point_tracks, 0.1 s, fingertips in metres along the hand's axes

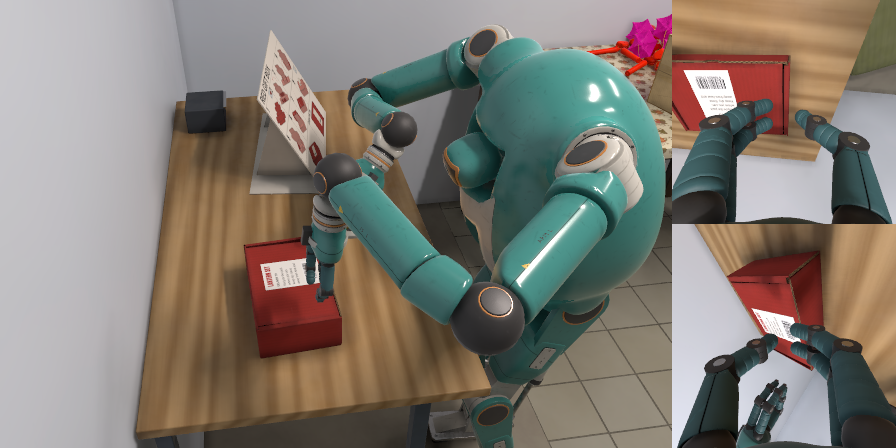R -9 2 1254, -58 81 6, 78 53 33, 13, tips 0 -15 145, 12 15 147, -12 15 146. L -29 107 1075, -14 75 64, 16 66 -74, 24, tips 0 21 145, 12 -20 147, -12 -20 147. Base. Camera 915, 0 -78 -62
0: (364.9, 175.3, 1.247)
1: (324.0, 219.4, 1.249)
2: (336.7, 228.1, 1.260)
3 thumb: (0.000, -0.015, 0.145)
4 index: (0.012, 0.015, 0.147)
5 middle: (-0.012, 0.015, 0.146)
10: (327.1, 233.0, 0.998)
11: (320.0, 293.9, 1.059)
12: (316.4, 275.4, 1.091)
13 thumb: (0.000, 0.021, 0.145)
14 index: (0.012, -0.020, 0.147)
15 middle: (-0.012, -0.020, 0.147)
base: (0.000, 0.000, 0.000)

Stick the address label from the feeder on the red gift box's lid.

0: (354.5, 159.0, 1.250)
1: (315.5, 203.3, 1.272)
2: (329.1, 211.8, 1.278)
3 thumb: (0.000, -0.016, 0.145)
5 middle: (-0.012, 0.014, 0.146)
10: (333.1, 245.7, 0.951)
11: (323.2, 308.4, 1.012)
12: (318.4, 288.2, 1.044)
